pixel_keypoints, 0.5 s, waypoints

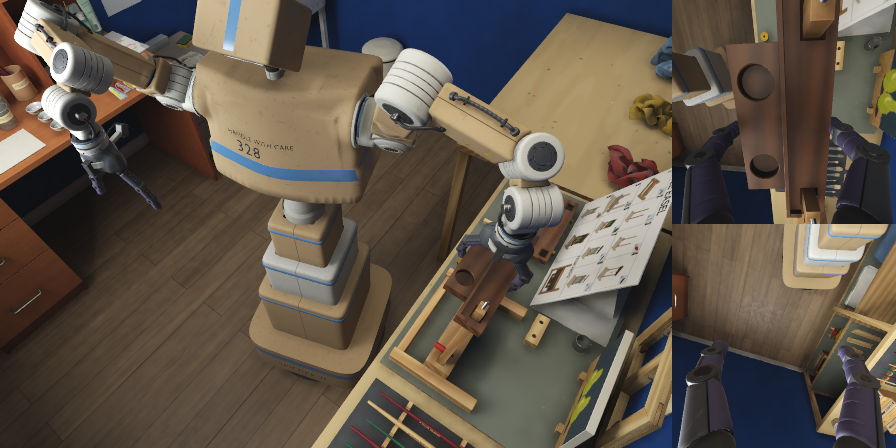R -452 -60 971, 7 61 79, 94 23 -26, 126, tips 0 -74 146, 0 74 147. L 295 86 871, 2 47 88, 79 53 -30, 95, tips 0 57 146, 0 -55 147. Base. Camera 1100, -6 -61 -79

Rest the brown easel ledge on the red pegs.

R266397500265447500320468500 L645575632651625622611585613t500476499i500535497 B500500500
